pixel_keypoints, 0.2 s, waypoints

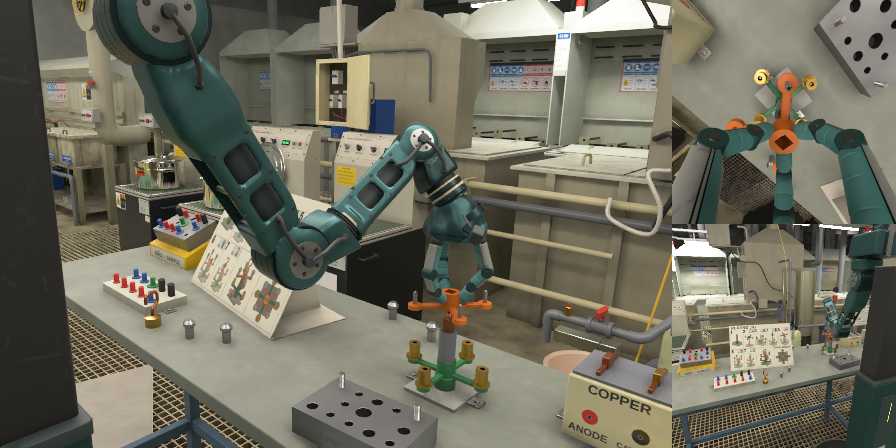R 187 112 875, -1 97 23, -92 -10 37, 26, tips 0 -21 151, 18 10 151, -18 10 151. Base. Camera 491, 1 -97 -24

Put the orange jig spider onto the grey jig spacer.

R617503503621611506603607500t500517491i477486486m521486487 B500500500
